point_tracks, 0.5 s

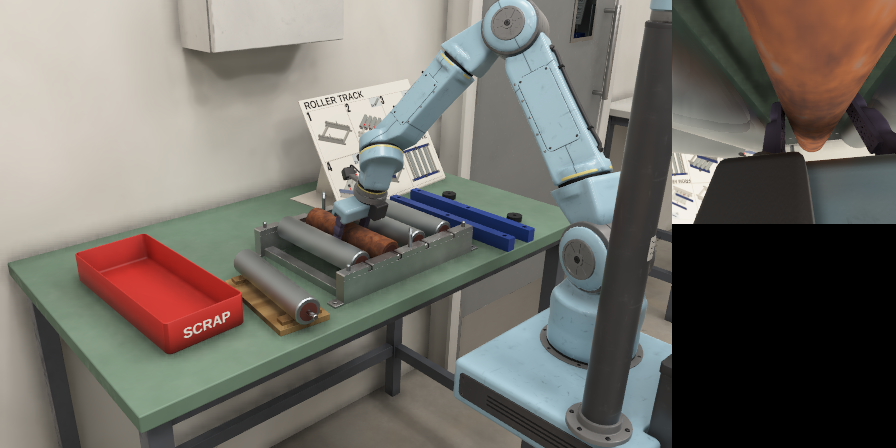R 50 14 1372, -19 78 59, -76 26 -59, 58. Base. Camera 589, -1 -93 -38
0: (371.6, 182.9, 1.301)
1: (372.2, 224.8, 1.395)
2: (344.9, 234.6, 1.348)
base: (0.000, 0.000, 0.000)

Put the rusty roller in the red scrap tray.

0: (371.0, 180.6, 1.297)
1: (368.8, 223.9, 1.386)
2: (347.5, 231.4, 1.350)
